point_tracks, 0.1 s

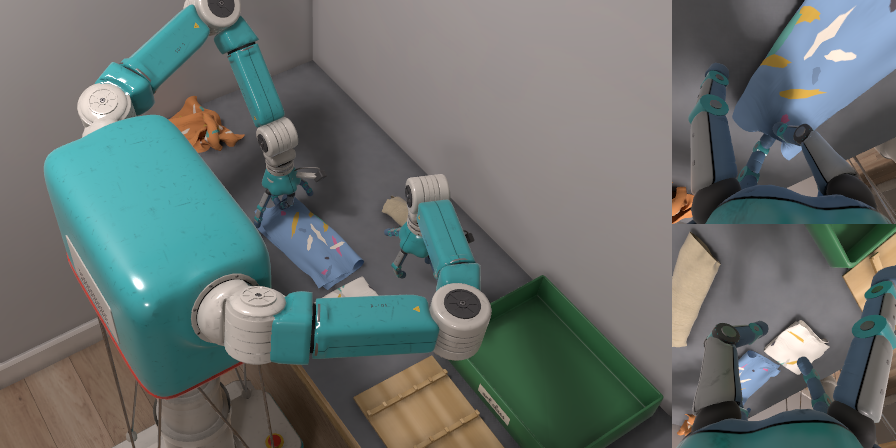R 160 84 1691, -3 65 76, -83 41 -38, 50, tips 0 -32 123, 96 0 109, 0 32 123, -95 0 110. L -118 -37 1926, 2 68 73, 65 55 -53, 0, tips 0 -8 119, 76 0 122, 0 -21 120, -75 0 122. Base. Camera 1484, 2 -65 -76
0: (421.1, 226.4, 1.600)
1: (428.4, 257.6, 1.705)
2: (400.8, 272.6, 1.678)
3: (0.000, -0.032, 0.123)
4: (0.096, 0.000, 0.109)
5: (0.000, 0.032, 0.123)
6: (-0.095, 0.000, 0.110)
10: (279.6, 168.4, 1.838)
11: (285.9, 209.1, 1.921)
12: (280.5, 204.4, 1.931)
13: (0.000, -0.008, 0.119)
14: (0.076, 0.000, 0.122)
15: (0.000, -0.021, 0.120)
16: (-0.075, 0.000, 0.122)
base: (0.000, 0.000, 0.000)

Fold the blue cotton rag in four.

0: (421.1, 226.4, 1.600)
1: (428.4, 257.6, 1.705)
2: (400.7, 272.6, 1.678)
3: (0.000, -0.032, 0.124)
5: (0.000, 0.031, 0.123)
6: (-0.097, 0.000, 0.108)
10: (280.8, 168.2, 1.835)
11: (286.4, 208.9, 1.918)
12: (281.0, 204.0, 1.928)
13: (0.000, -0.017, 0.111)
15: (0.000, -0.004, 0.112)
16: (-0.076, 0.000, 0.122)
